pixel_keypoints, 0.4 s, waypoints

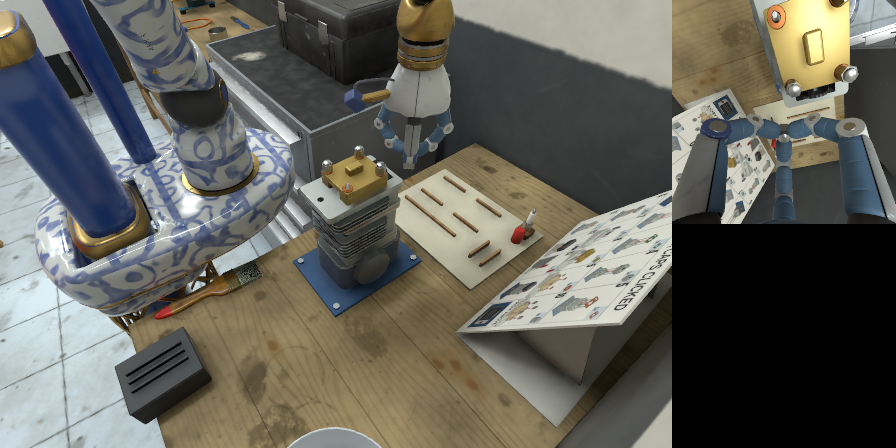R 114 -104 564, 5 67 74, 20 -73 65, 10, tips 0 -13 131, 12 6 132, -11 6 132. Base. Camera 622, -4 -68 -73

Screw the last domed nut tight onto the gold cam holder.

R519289425524412443516401431t500504497i492496494m508496494 B500500500
